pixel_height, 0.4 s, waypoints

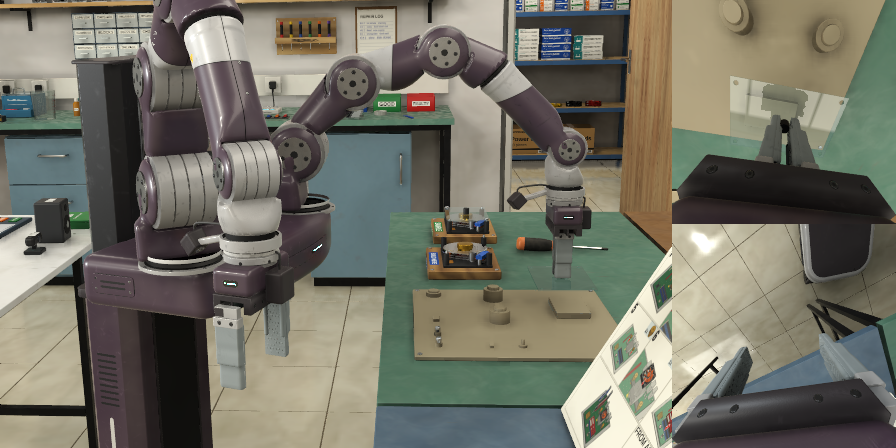R -101 390 965, 0 100 0, 41 0 91, 94. L 399 459 1539, 0 100 0, 7 0 100, 13. Base. Camera 529, 0 23 97, 100 2 0

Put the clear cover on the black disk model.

R255359139500500500500 L513242086500500501495 B500500500
